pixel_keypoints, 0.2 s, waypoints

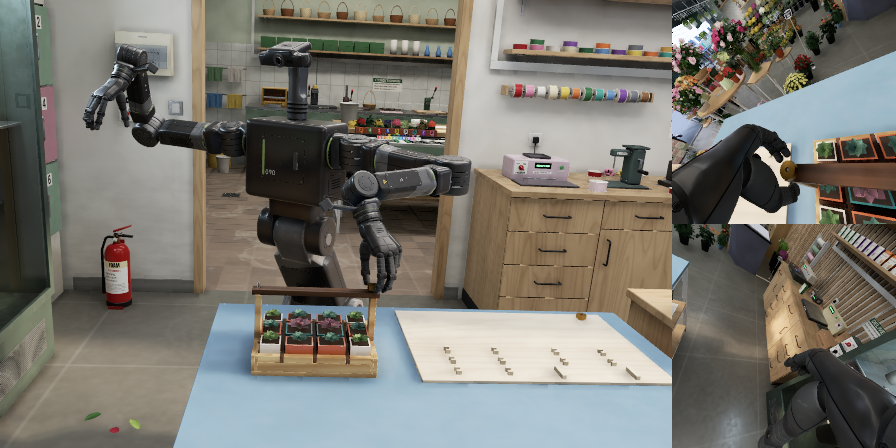R -665 -294 1805, -5 97 25, -47 20 -86, 96, tips 15 -12 123, 21 106 124, 4 106 125, -13 107 122, -28 104 102. L 86 134 1375, -6 97 26, -53 -25 81, 38, tips 15 -20 124, 23 -73 125, 7 -73 125, -10 -40 66, -22 -39 59. Base. Camera 657, 5 -97 -26

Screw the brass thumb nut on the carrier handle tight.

R275289500 L540511499528584492546591508t500495500i500504500m500505500r500500500l500500501 B500500500
